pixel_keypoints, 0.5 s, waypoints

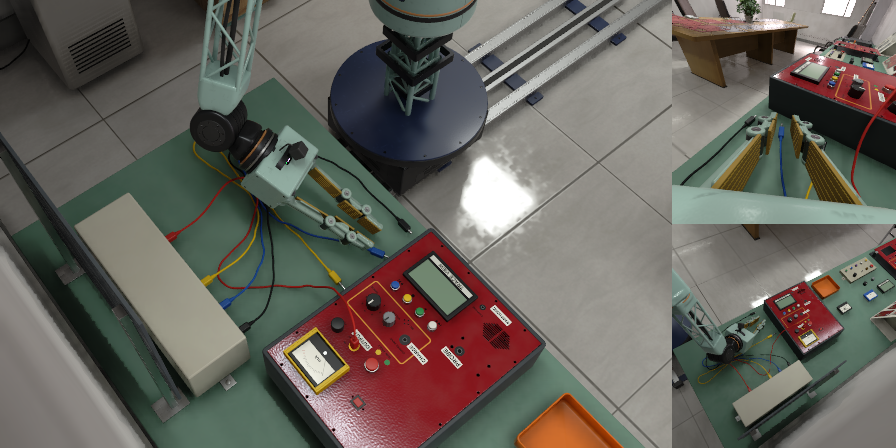R 53 14 1481, 77 58 24, -44 77 -45, 28. Base. Camera 1356, 1 -50 -87

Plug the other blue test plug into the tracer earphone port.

R483477521536514522527544522 B500500500
